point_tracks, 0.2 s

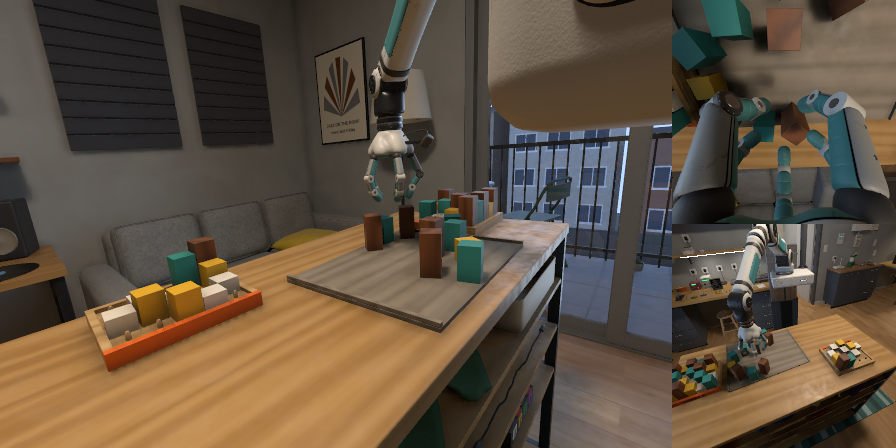R 138 -74 774, 8 97 21, -98 4 19, 62, tips 0 -38 147, 37 -12 147, 23 32 147, -23 32 146, -37 -12 146. Base. Camera 257, -8 -97 -22
0: (389.3, 142.3, 0.748)
1: (408.3, 191.8, 0.766)
2: (374.5, 193.6, 0.781)
3: (0.000, -0.038, 0.147)
4: (0.037, -0.012, 0.147)
5: (0.023, 0.032, 0.147)
6: (-0.023, 0.032, 0.146)
7: (-0.037, -0.012, 0.146)
base: (0.000, 0.000, 0.000)

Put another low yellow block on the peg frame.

0: (408.2, 141.3, 0.782)
1: (426.2, 188.8, 0.797)
2: (393.5, 190.4, 0.819)
6: (-0.023, 0.031, 0.146)
7: (-0.037, -0.012, 0.147)
